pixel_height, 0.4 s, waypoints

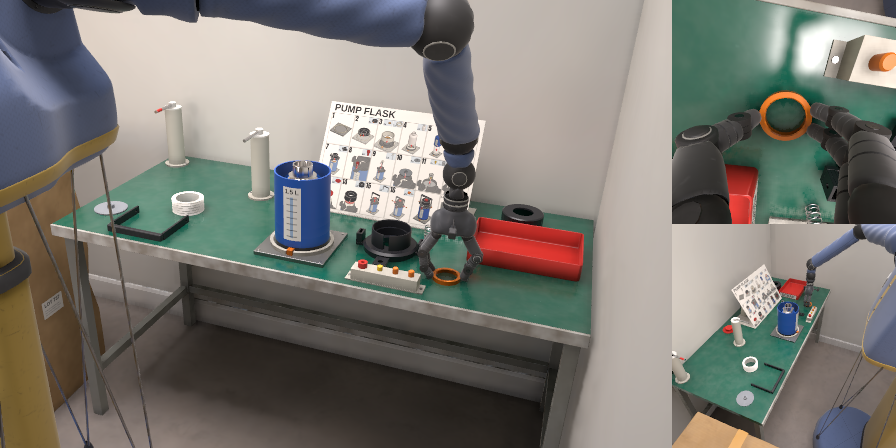R 304 823 1467, 0 100 0, -97 0 26, 63, tips 0 -42 177, 15 43 178, -15 43 178. Base. Camera 846, 1 43 90, 100 -2 0

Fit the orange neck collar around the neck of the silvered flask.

R436251069500500500485t500512498i500488499m500491499 B500500500
